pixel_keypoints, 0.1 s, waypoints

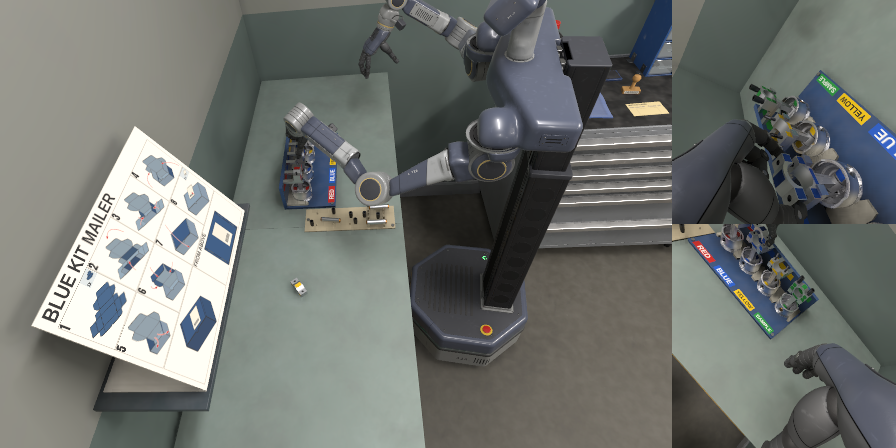R 163 -564 1532, 34 55 76, -91 40 12, 96, tips 15 -12 123, 21 106 124, 4 106 125, -13 107 122, -28 104 102. L -124 -256 1441, -18 62 76, -3 77 -64, 35, tips 15 -12 124, 15 -80 125, 7 -45 63, -10 -43 56, -22 -42 51. Base. Camera 1074, -9 -63 -77

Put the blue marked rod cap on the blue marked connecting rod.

R535222500558255500529276500 L468347507463396510464384503t501484498i501514498m500501501r500501500l500500500 B500500500
